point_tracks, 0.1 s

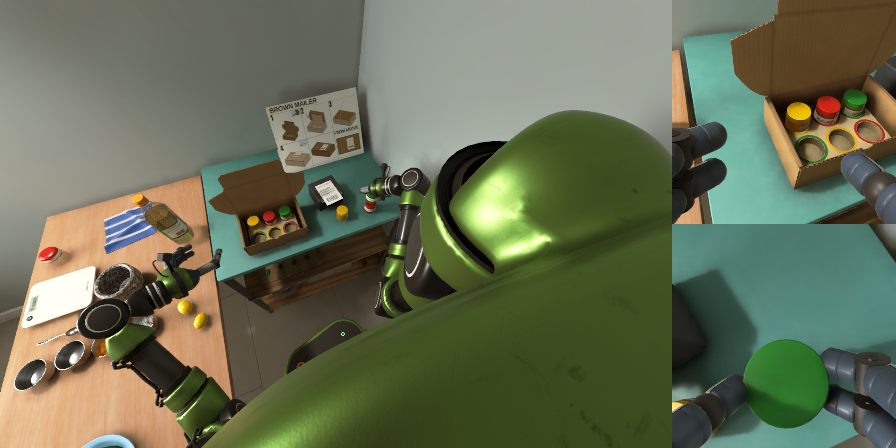R 147 -125 906, -10 0 99, 99 3 10, 39, tips 0 -28 145, 12 29 147, -12 28 146. L -378 81 649, 3 -50 87, 100 4 -2, 66, tips 0 42 145, 12 -41 146, -12 -41 146. Base. Camera 1655, 0 -50 -87
0: (381.3, 186.6, 0.787)
1: (364.8, 191.2, 0.903)
2: (379.4, 191.9, 0.909)
3: (0.000, -0.028, 0.145)
4: (0.012, 0.029, 0.147)
5: (-0.012, 0.028, 0.146)
10: (174.9, 281.9, 0.545)
11: (216.9, 252.1, 0.648)
12: (187.1, 250.9, 0.650)
13: (0.000, 0.042, 0.145)
14: (0.012, -0.041, 0.146)
15: (-0.012, -0.041, 0.146)
base: (0.000, 0.000, 0.000)

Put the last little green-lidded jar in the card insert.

0: (365.9, 189.1, 0.770)
1: (351.4, 194.4, 0.885)
2: (362.5, 193.9, 0.892)
3: (0.000, -0.016, 0.142)
4: (0.012, 0.018, 0.144)
5: (-0.012, 0.019, 0.144)
10: (174.9, 282.0, 0.545)
11: (216.9, 252.1, 0.648)
12: (186.9, 251.0, 0.649)
13: (0.000, 0.041, 0.145)
